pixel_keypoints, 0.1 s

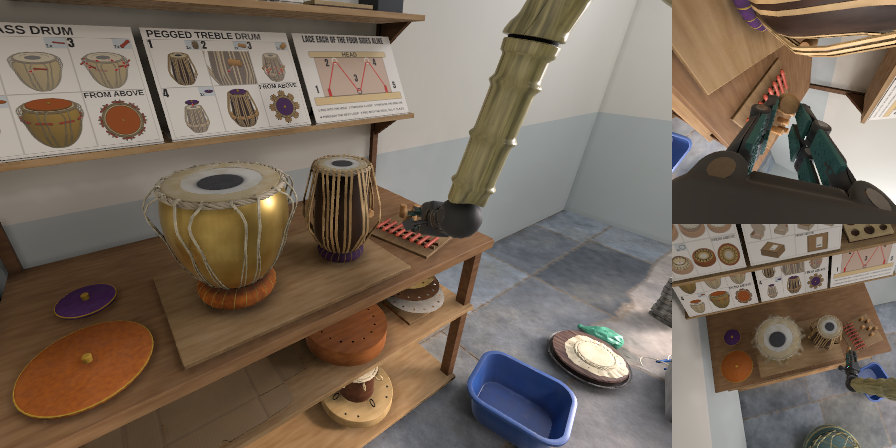R 224 -9 926, -13 2 99, 12 -99 4, 25. Base. Camera 581, 1 -89 -46

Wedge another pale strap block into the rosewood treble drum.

R581515464566508471567490461 B500500500
